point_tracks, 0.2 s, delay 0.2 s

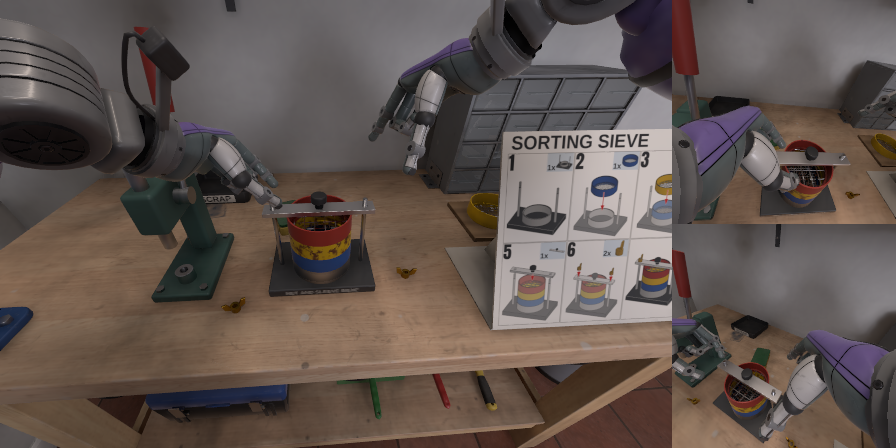R 73 -104 351, -42 79 46, -26 -59 77, 71, tips 15 -12 123, 15 105 124, 6 43 74, -10 40 66. L -91 -48 364, 64 51 57, 26 55 -79, 28, tips 15 -17 125, 15 -76 126, 6 -43 74, -10 -40 66. Base. Head -4 38. Camera 386, 0 -79 -61
0: (442.7, 49.6, 0.296)
1: (404.8, 159.8, 0.316)
2: (376.2, 135.4, 0.386)
3: (0.015, -0.012, 0.123)
4: (0.015, 0.105, 0.124)
5: (0.006, 0.043, 0.074)
6: (-0.010, 0.040, 0.066)
10: (188.0, 126.5, 0.296)
11: (271.6, 196.4, 0.345)
12: (269.4, 181.4, 0.383)
13: (0.015, -0.017, 0.125)
14: (0.015, -0.076, 0.126)
15: (0.006, -0.043, 0.074)
16: (-0.010, -0.040, 0.066)
base: (0.000, 0.000, 0.000)
head: (-0.070, 0.655)

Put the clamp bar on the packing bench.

0: (440.1, 26.4, 0.285)
1: (396.9, 139.9, 0.302)
2: (368.0, 118.0, 0.372)
3: (0.015, -0.012, 0.124)
10: (236.1, 133.5, 0.342)
11: (314.2, 183.6, 0.376)
12: (312.0, 169.2, 0.414)
14: (0.015, -0.076, 0.125)
15: (0.006, -0.044, 0.074)
16: (-0.010, -0.041, 0.065)
